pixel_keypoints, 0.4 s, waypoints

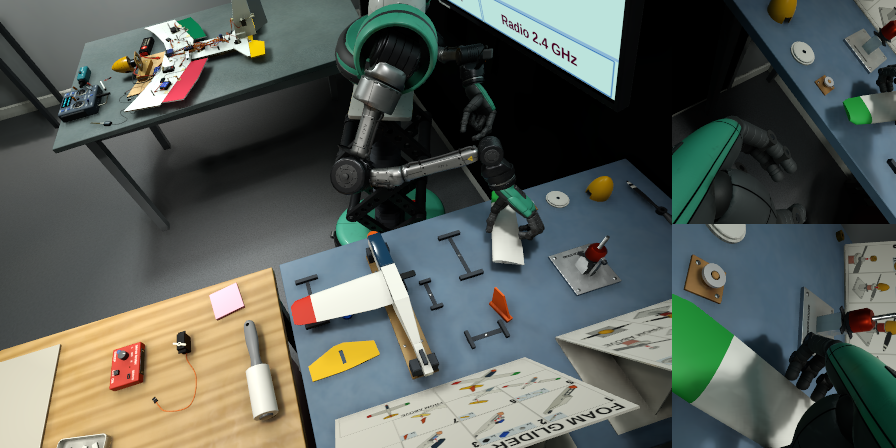R 422 18 938, -12 82 56, 95 26 -17, 58, tips 11 10 125, 24 81 105, 5 84 111, -13 78 106, -32 69 91. L 388 -264 1086, -46 89 5, -88 -45 -12, 28, tips 15 -25 124, 24 -68 125, 6 -68 125, -10 -40 66, -22 -39 60. Base. Camera 861, -14 -59 -79

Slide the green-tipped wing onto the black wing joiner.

R656469490626525489651536491t501506500i500497499m500500500r500500500l500500500 L652306500625355499641369500t500500500i500500500m500500500r500500500l500500500 B500500500
